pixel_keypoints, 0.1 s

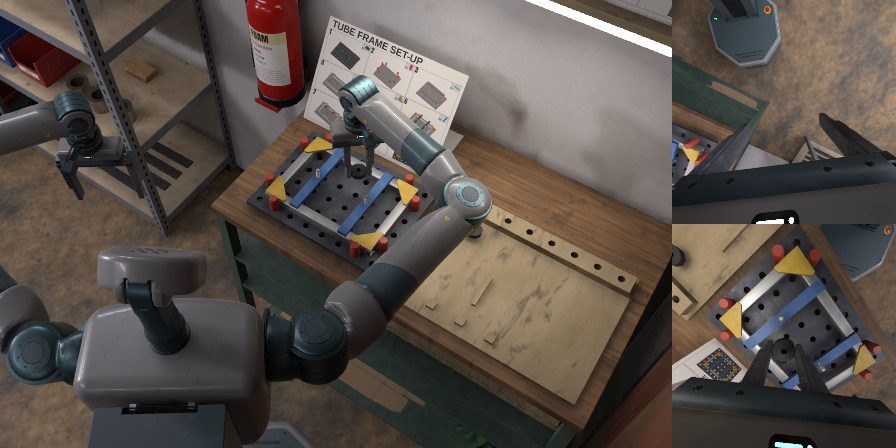R 56 -133 1751, 3 57 82, -99 12 -5, 40. L -514 -72 1605, 2 57 82, -100 3 1, 128. Base. Camera 1510, -2 -56 -82

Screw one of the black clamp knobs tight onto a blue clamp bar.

R490360510496406509488408510 L260401500243453500308450500 B500500500
